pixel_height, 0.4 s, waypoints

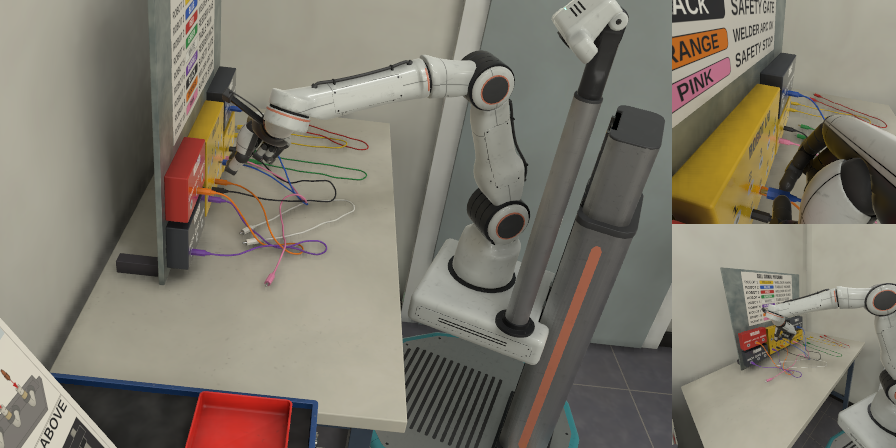R -154 776 1388, -47 88 6, 11 0 99, 0, tips 24 51 155, 26 78 156, 9 64 88, -14 61 79, -31 59 72. Base. Camera 918, 6 55 84, 99 -11 0

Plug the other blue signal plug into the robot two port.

R223164142500500500500t500507497i501494497m500500500r499500500l501500500 B500500500
